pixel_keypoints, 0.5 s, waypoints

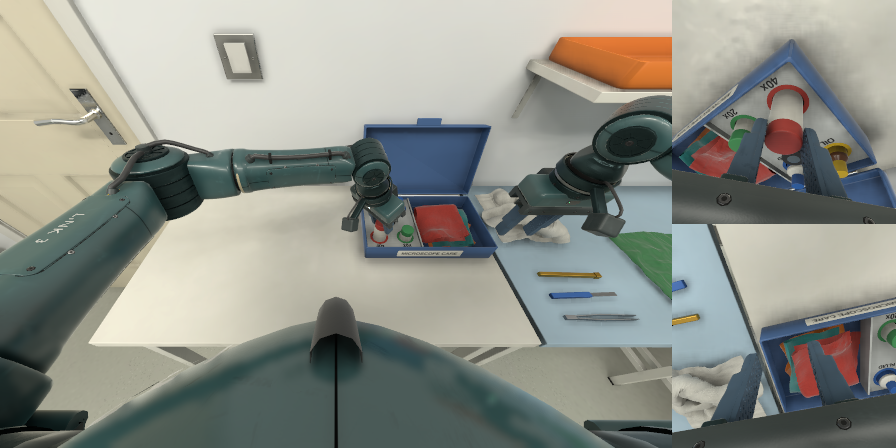R 349 8 436, -1 56 83, -100 -1 -1, 44. L 111 -1 546, 28 47 84, -61 -59 53, 32. Base. Head 0 48. Camera 491, 0 -67 -74

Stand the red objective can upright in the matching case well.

R733440499695505501662505500 L538458508538492503552509511 B500499500 E499500
